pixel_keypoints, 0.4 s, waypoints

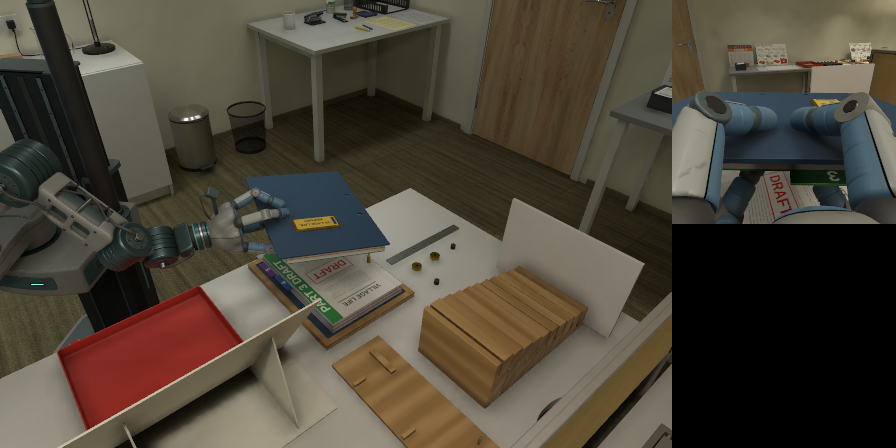R -116 -19 1055, 93 -25 25, 28 95 -10, 33, tips 0 -22 153, 21 0 154, 0 30 154, -29 0 154. Base. Camera 1597, -1 -81 -59

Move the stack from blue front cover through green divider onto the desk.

R391507500443471498448496499t501519489i461500466m504461477r538500478 B489500494
